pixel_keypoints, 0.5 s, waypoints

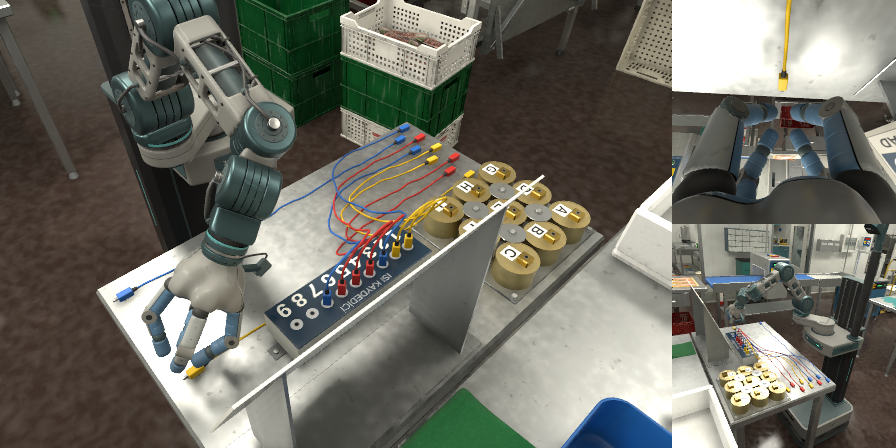R -220 182 732, -41 88 26, 12 33 -93, 30, tips 0 -25 158, 25 0 157, 0 25 158, -24 0 157. Base. Camera 717, -1 -71 -71

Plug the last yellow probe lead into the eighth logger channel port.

R385608553360692552355724549i500500500m500501500r500500500 B500500500
